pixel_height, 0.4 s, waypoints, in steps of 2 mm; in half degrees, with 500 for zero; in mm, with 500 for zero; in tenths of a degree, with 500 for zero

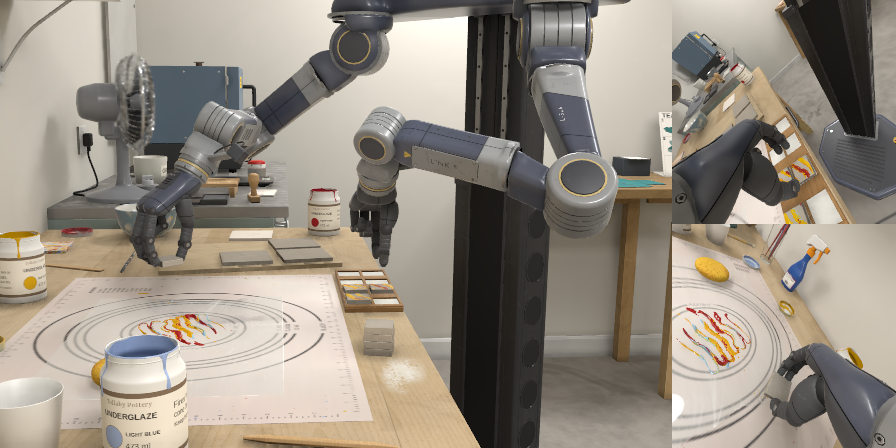R -276 266 1221, 0 100 0, -76 0 -65, 33, tips 15 23 124, 23 72 125, 6 72 125, -10 43 56, -22 42 51. L 80 271 1262, 0 100 0, 2 0 -100, 46, tips 15 -16 124, 23 -77 126, 7 -77 125, -10 -40 66, -21 -39 60. Base. Camera 1206, 0 17 99, 100 0 0

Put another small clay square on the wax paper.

R184274462500467500486t501513497i499493499m500494498r500499500l500500500 L381253468500500500501t500500500i500500500m500500500r500500500l500499500 B500500500
